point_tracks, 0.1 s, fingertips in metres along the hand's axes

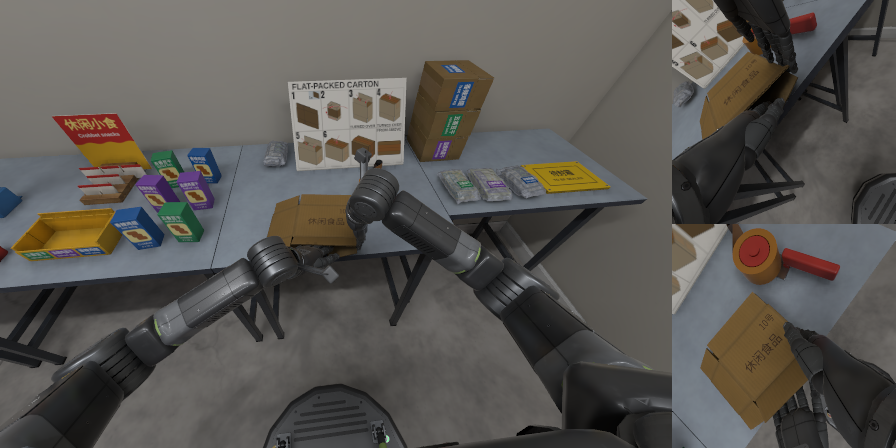R -16 3 627, -77 24 60, 64 21 74, 29, tips 55 103 74, 27 141 100, 5 153 102, -18 145 97, -40 122 86. L -53 146 634, 6 74 67, -32 65 -69, 30, tips 55 -104 74, 26 -144 97, 4 -153 101, -17 -143 99, -40 -123 85. Base. Head -6 46. Camera 1373, 0 -66 -75
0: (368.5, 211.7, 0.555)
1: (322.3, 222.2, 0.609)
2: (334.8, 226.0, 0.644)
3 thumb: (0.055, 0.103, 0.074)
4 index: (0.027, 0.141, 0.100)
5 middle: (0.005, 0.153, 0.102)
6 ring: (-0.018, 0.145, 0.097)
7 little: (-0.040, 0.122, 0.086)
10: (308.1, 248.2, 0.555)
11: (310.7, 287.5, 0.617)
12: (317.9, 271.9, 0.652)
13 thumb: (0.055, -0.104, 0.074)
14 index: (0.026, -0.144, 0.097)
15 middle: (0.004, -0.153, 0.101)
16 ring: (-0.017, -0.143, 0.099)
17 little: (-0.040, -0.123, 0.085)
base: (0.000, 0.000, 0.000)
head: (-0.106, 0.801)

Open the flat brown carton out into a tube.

0: (362.4, 206.6, 0.545)
1: (315.8, 217.6, 0.598)
2: (328.9, 221.8, 0.634)
3 thumb: (0.055, 0.104, 0.074)
4 index: (0.026, 0.143, 0.097)
5 middle: (0.005, 0.152, 0.103)
7 little: (-0.040, 0.123, 0.085)
10: (309.1, 250.3, 0.564)
11: (311.5, 288.7, 0.625)
12: (316.7, 278.2, 0.651)
13 thumb: (0.056, -0.104, 0.074)
14 index: (0.027, -0.144, 0.097)
15 middle: (0.003, -0.136, 0.117)
16 ring: (-0.017, -0.142, 0.100)
